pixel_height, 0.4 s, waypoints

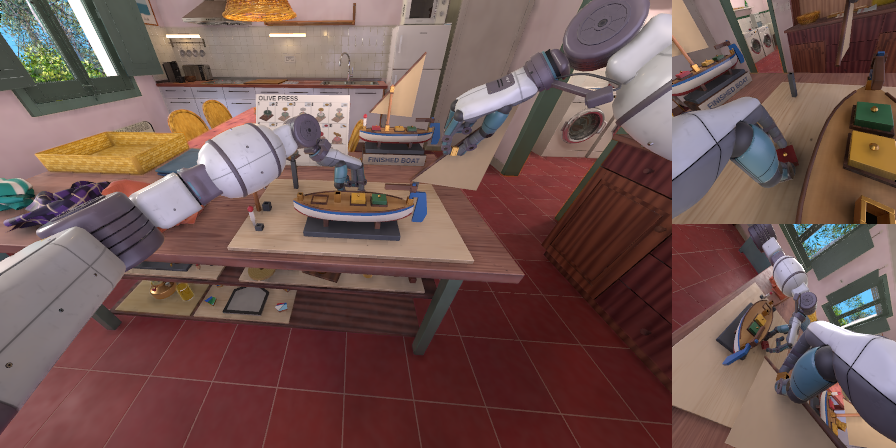R 286 180 536, 0 91 41, -99 -7 15, 1, tips 22 44 153, 24 75 155, 9 56 79. L 56 368 624, 21 95 -22, -77 3 -63, 16, tips 22 -32 153, 23 -83 155, 9 -54 81. Base. Camera 411, 0 61 80, 100 0 0

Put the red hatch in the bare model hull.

R455147232500501501499t500508498i500494498m500500500 L348181094500488500498t500498500i500502500m500499504 B500499500
